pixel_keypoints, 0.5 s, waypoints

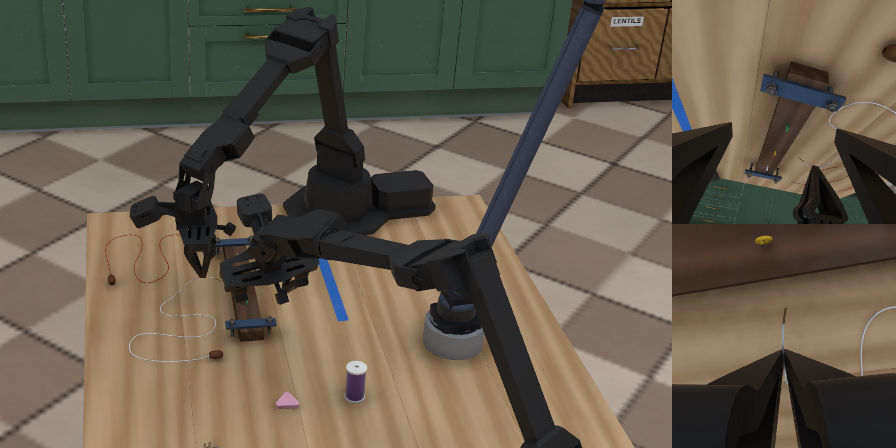R -234 82 1937, -4 86 50, 9 51 -86, 1. L -117 110 1797, -17 47 87, -93 22 -30, 66. Camera 1888, 5 -87 -49

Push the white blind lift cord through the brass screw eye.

R355487499369570500370577502 L436551500401610500452591500
